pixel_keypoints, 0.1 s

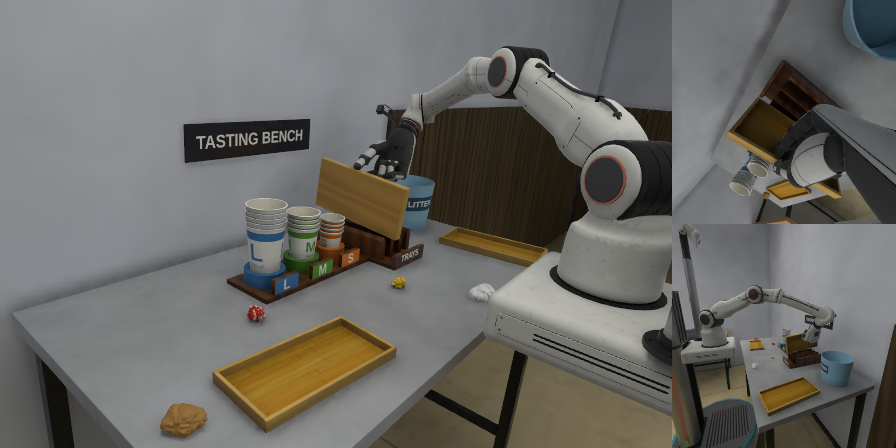R 62 -146 1240, -66 30 -69, -4 90 43, 1, tips 21 57 176, 32 78 178, 8 80 176, -14 61 79, -31 60 72. Base. Camera 1271, 7 -95 -31

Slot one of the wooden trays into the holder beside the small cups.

R547414504521424506521431503t505532486i497482492m499485493r500500500l501500500 B500500500
